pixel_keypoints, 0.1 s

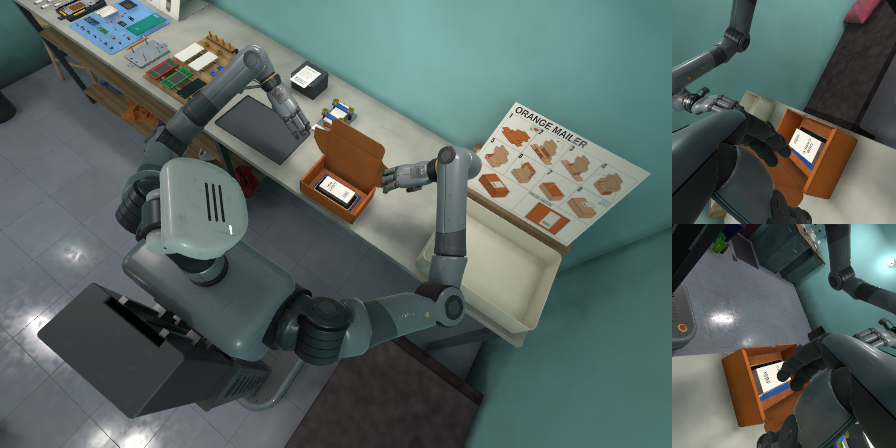R 191 -109 958, -15 16 98, -99 -6 -14, 58, tips 17 10 124, 27 84 125, 6 84 125, -16 84 121. L -140 -315 1009, 23 35 91, -56 -72 41, 59, tips 17 -9 124, 27 -84 125, 6 -85 125, -16 -84 121. Base. Camera 1775, 10 -44 -89

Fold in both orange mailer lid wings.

R574424510572443510546443506t500500500i500499500m500499500r500499500 L452318515460344515468372510t500500500i500500500m500500500r500500500 B500500500
